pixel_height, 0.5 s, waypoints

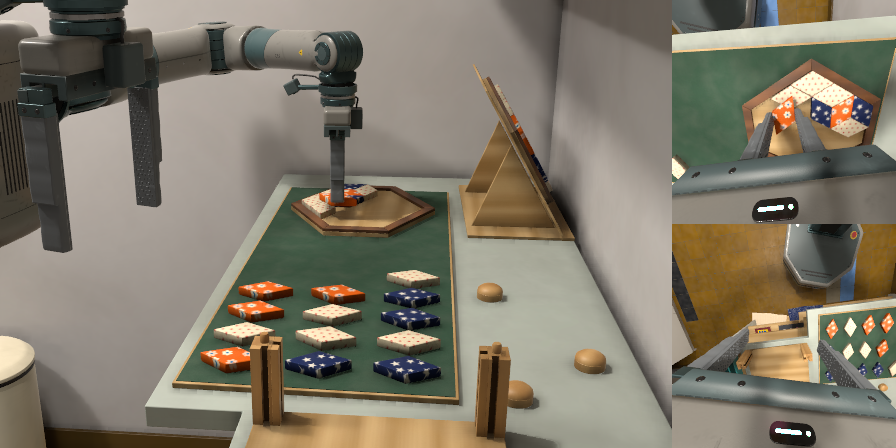R -216 236 724, 0 100 0, 37 0 93, 128. L 2 434 1462, 0 100 -1, 2 1 100, 40. Base. Camera 500, 0 32 95, 100 0 0

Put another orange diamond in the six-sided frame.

R105213263500500500500 L344188062501511500490 B500500500
